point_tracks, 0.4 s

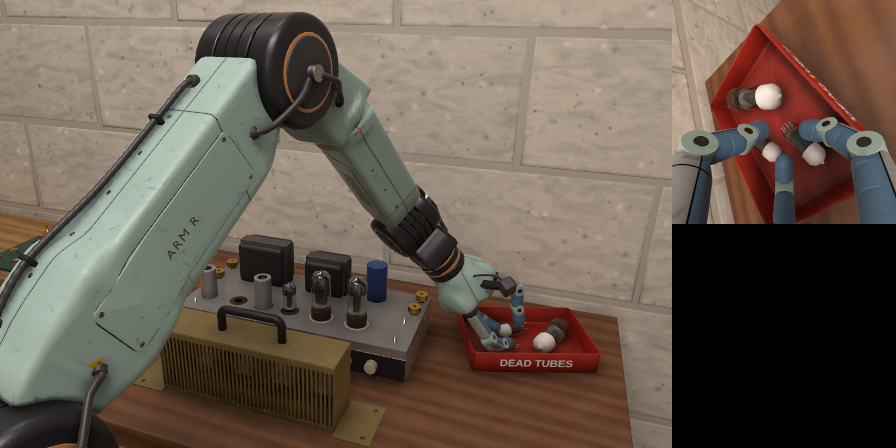R 262 160 911, 66 65 38, -73 67 14, 31, tips 0 -23 146, 21 12 147, -20 12 146. Base. Camera 1408, 0 -93 -37
0: (459.1, 278.9, 0.866)
1: (516.8, 315.8, 0.907)
2: (491.3, 336.9, 0.914)
3: (0.000, -0.023, 0.146)
4: (0.021, 0.012, 0.147)
5: (-0.020, 0.012, 0.146)
base: (0.000, 0.000, 0.000)

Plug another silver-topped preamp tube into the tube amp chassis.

0: (447.0, 227.1, 0.839)
1: (506.5, 270.2, 0.879)
2: (478.7, 291.4, 0.887)
4: (0.021, 0.012, 0.146)
5: (-0.021, 0.012, 0.146)
